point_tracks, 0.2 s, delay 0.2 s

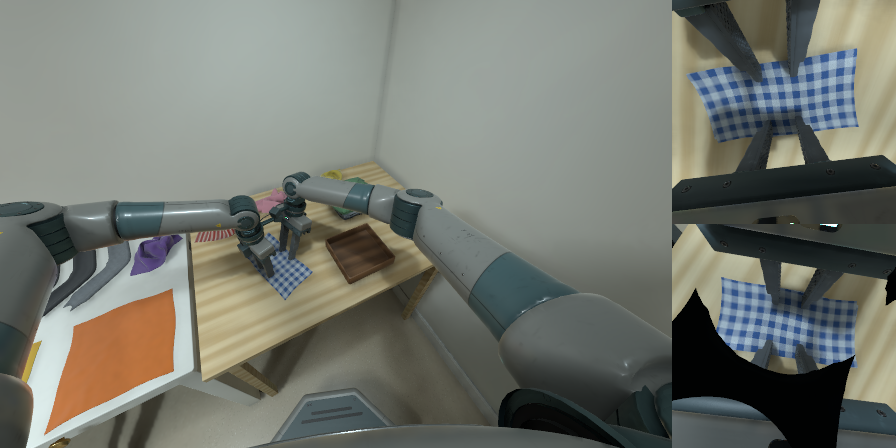R -172 99 791, -24 82 52, -73 -50 46, 40. L -234 150 748, -1 69 73, 73 50 -46, 40. Base. Camera 662, 0 -68 -73
0: (290.8, 223.2, 0.729)
1: (291.7, 256.0, 0.777)
2: (281.0, 246.5, 0.805)
10: (256.0, 246.0, 0.660)
11: (270.3, 273.4, 0.734)
12: (259.7, 262.7, 0.762)
base: (0.000, 0.000, 0.000)

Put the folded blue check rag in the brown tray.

0: (290.9, 223.9, 0.732)
1: (291.3, 256.0, 0.781)
2: (281.7, 247.5, 0.806)
10: (256.2, 246.6, 0.662)
11: (270.0, 273.3, 0.737)
12: (260.5, 263.8, 0.762)
